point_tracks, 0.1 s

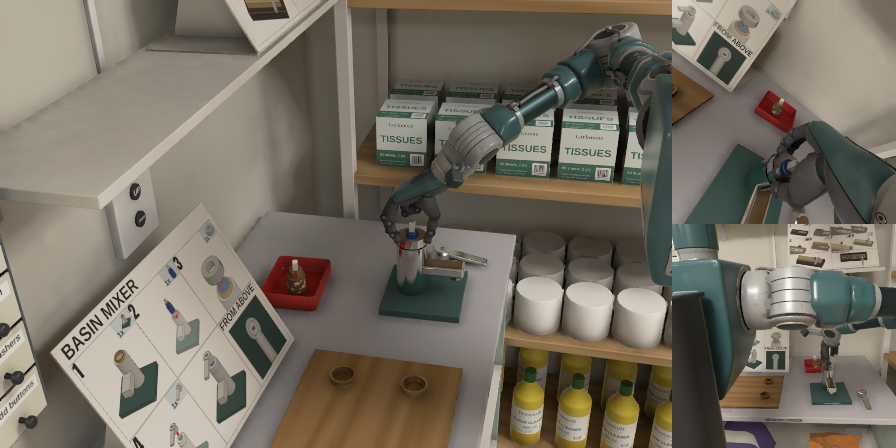R 140 23 1465, 3 87 49, -96 -12 26, 41, tips 11 18 124, 24 71 125, 6 77 125, -10 43 56, -22 42 51. Base. Camera 1753, -5 -87 -48
0: (411.8, 176.8, 1.407)
1: (426.8, 237.2, 1.457)
2: (394.6, 233.3, 1.473)
3: (0.011, 0.018, 0.124)
4: (0.024, 0.071, 0.125)
5: (0.006, 0.077, 0.125)
6: (-0.010, 0.043, 0.056)
7: (-0.022, 0.042, 0.051)
base: (0.000, 0.000, 0.000)

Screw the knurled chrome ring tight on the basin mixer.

0: (411.4, 176.5, 1.409)
1: (422.6, 236.4, 1.461)
2: (398.3, 233.1, 1.474)
3: (0.025, 0.060, 0.109)
4: (0.021, 0.054, 0.120)
5: (0.005, 0.055, 0.117)
6: (-0.010, 0.042, 0.056)
7: (-0.021, 0.041, 0.052)
